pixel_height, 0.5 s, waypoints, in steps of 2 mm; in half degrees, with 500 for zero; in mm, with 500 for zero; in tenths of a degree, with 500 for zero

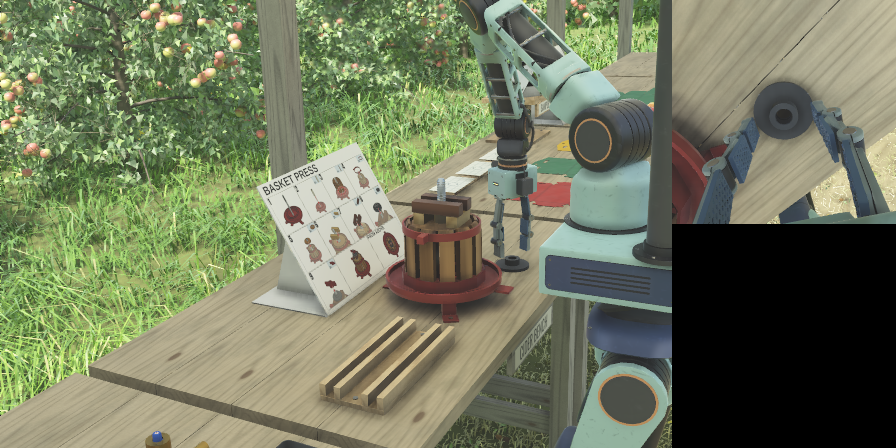R 362 656 1794, 0 100 0, 87 0 49, 63. Base. Camera 1509, -2 31 95, 100 6 0

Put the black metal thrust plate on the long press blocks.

R511253415500500500500 B500500500
